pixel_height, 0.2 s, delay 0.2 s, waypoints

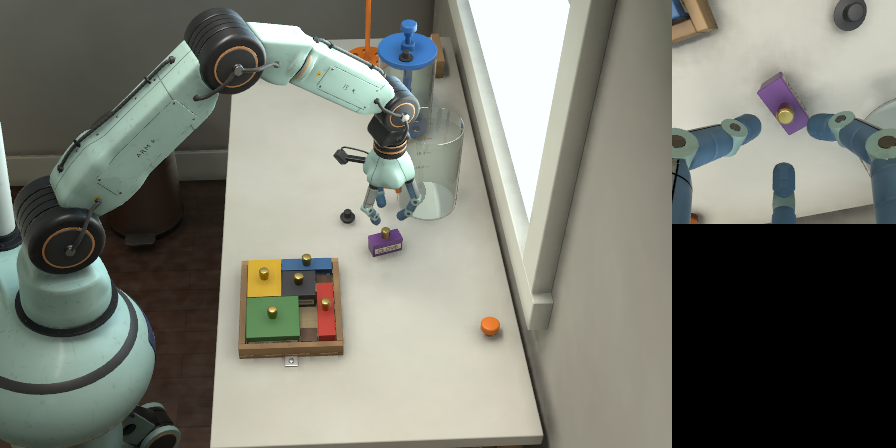R 91 1247 1343, -1 100 -1, 69 1 72, 39, tips 0 -28 147, 24 14 147, -24 14 147. Base. Camera 1350, 0 69 72, 100 0 0

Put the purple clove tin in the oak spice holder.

R385228056500500500480t500511500i490495500m508495500 B500500500
